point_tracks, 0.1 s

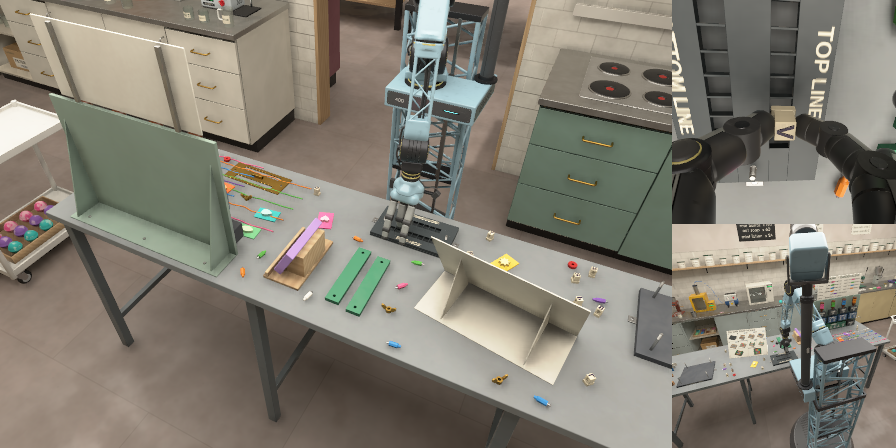R 231 -8 1702, -3 79 61, -46 53 -72, 12, tips 0 -19 176, 30 95 176, 0 17 178, -30 95 176. Base. Camera 1192, -1 -75 -66
0: (407.4, 191.0, 1.629)
1: (405.0, 218.0, 1.713)
2: (401.6, 223.0, 1.691)
3: (0.000, -0.019, 0.176)
4: (0.030, 0.095, 0.176)
5: (0.000, 0.017, 0.178)
6: (-0.030, 0.095, 0.176)
base: (0.000, 0.000, 0.000)

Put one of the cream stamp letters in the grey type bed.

0: (407.2, 193.2, 1.635)
1: (404.2, 221.0, 1.715)
2: (402.0, 224.1, 1.701)
3: (0.000, -0.011, 0.173)
4: (0.030, 0.095, 0.177)
5: (0.000, 0.006, 0.174)
6: (-0.030, 0.095, 0.177)
